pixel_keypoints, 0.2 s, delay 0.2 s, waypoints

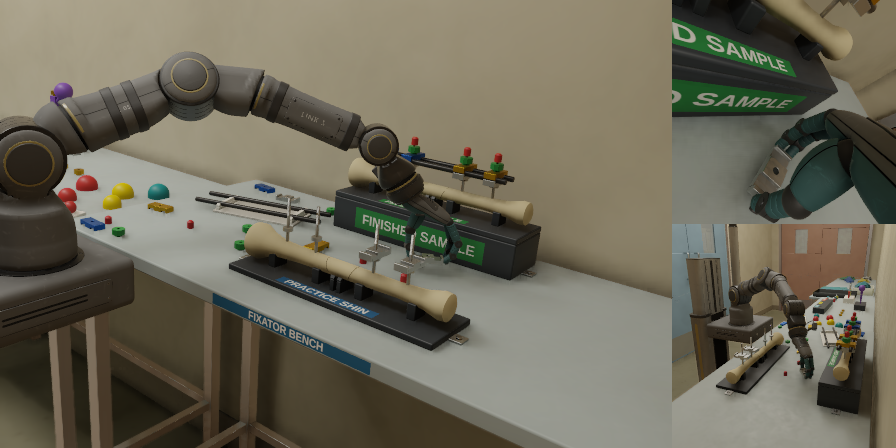R 161 53 1148, -7 95 30, 100 9 -4, 48, tips 13 9 104, 20 69 106, 6 69 105. Base. Camera 423, 7 -95 -31

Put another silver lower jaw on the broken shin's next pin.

R554368435532478427560475448t501511499i499493500m500494499 B500500500
